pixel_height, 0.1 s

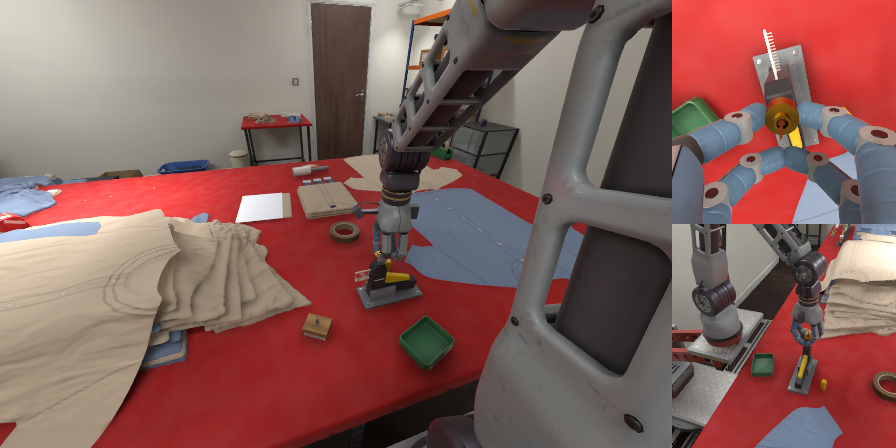R 124 374 429, 0 100 0, -7 0 100, 18, tips 18 -18 146, 18 16 145, -18 5 141, -18 -5 141. Base. Camera 527, 0 55 83, 100 0 0

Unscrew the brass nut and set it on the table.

R385252153500474500485t500524488i500467483m500479488r500521488 B500500500
